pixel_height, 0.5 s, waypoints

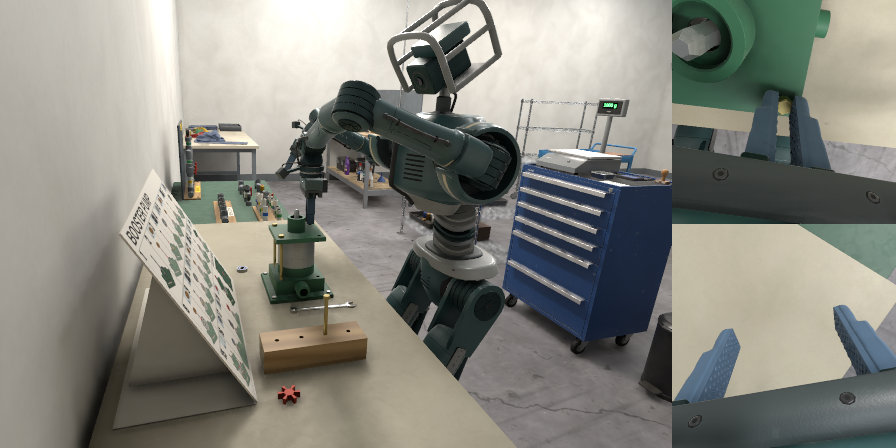R -145 269 1563, -44 87 23, 47 0 88, 79. L -59 340 1154, 0 100 0, -21 0 98, 12. Base. Camera 523, 1 29 96, 100 -4 0

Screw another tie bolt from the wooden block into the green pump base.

R293167254500498500500 L309217184500619500488 B500500500
